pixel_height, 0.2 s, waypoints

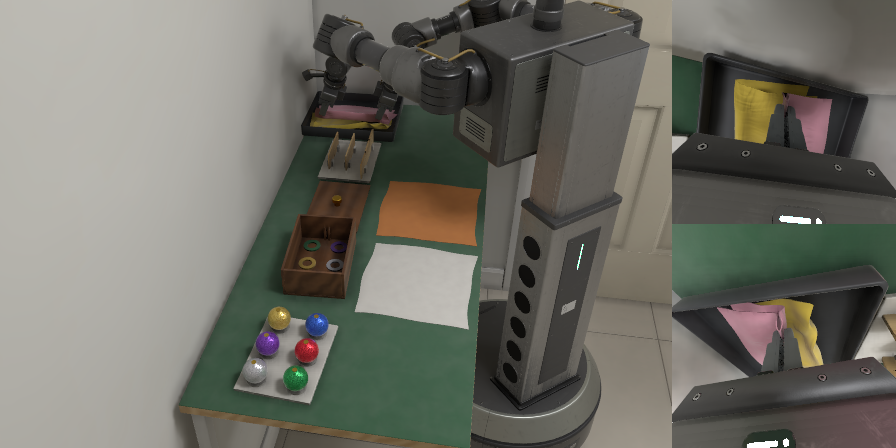R 99 1077 1959, -29 92 27, -21 22 -95, 3. L -78 1078 1997, -29 92 27, 20 -22 95, 3. Base. Camera 1120, -2 61 79, 100 4 0

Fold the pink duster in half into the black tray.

R378117034499500500503 L322113034499500500503 B500500500
